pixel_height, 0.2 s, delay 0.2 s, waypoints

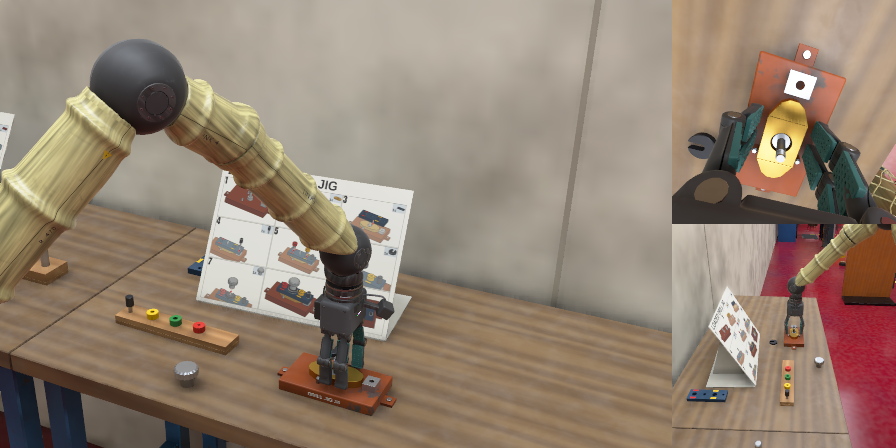R 27 827 1221, 0 100 0, -41 0 -91, 60. Base. Camera 875, 1 41 91, 100 -2 0

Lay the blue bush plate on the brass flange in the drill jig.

R336341094500500500512 B500500501
